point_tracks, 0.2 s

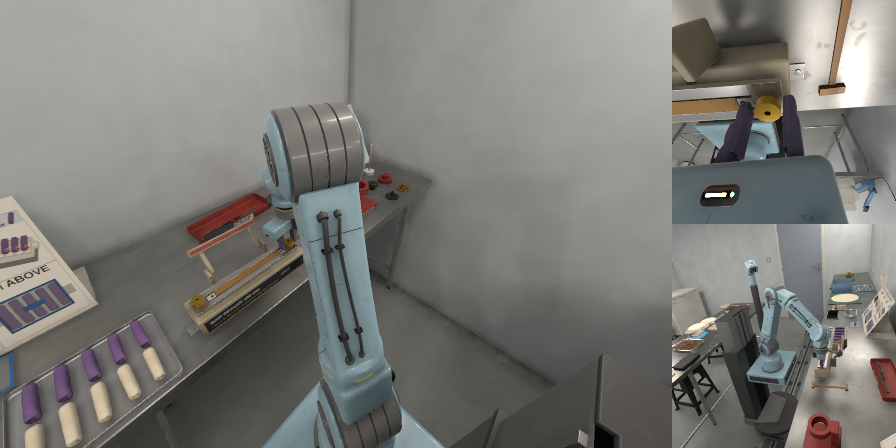R -127 40 705, 0 78 62, 57 -51 64, 35. Base. Camera 551, 0 -78 -62
0: (286.0, 202.5, 0.630)
1: (284.5, 242.3, 0.687)
2: (297.5, 231.9, 0.722)
base: (0.000, 0.000, 0.000)

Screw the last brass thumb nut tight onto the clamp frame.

0: (283.4, 201.8, 0.632)
1: (285.9, 242.7, 0.685)
2: (291.3, 230.3, 0.728)
